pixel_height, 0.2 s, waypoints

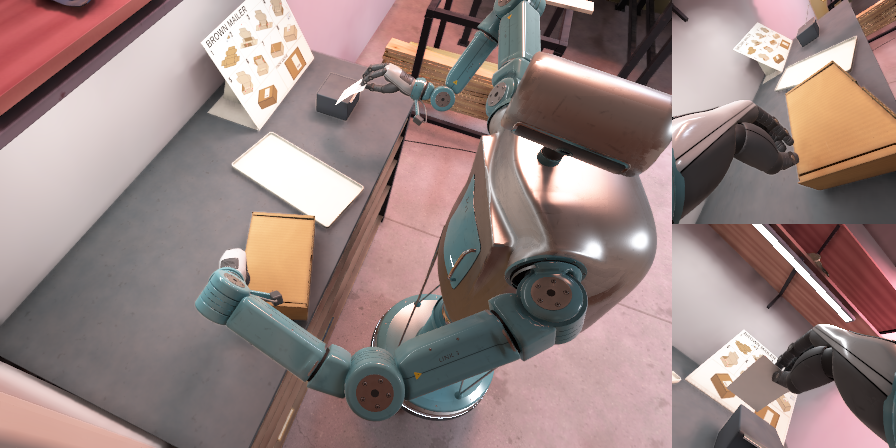R 127 775 1007, -80 51 30, -48 -86 18, 0, tips 15 42 123, 21 53 125, 4 53 125. L -160 830 399, 0 100 8, 22 7 -97, 12, tips 15 -33 124, 21 -60 126, 4 -60 126. Base. Camera 957, 4 83 55, 100 -5 0

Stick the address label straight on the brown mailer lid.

R356092183500504499501t501512496i499492497m500495498 L241280127t500500500i500500500m500500500 B500500500
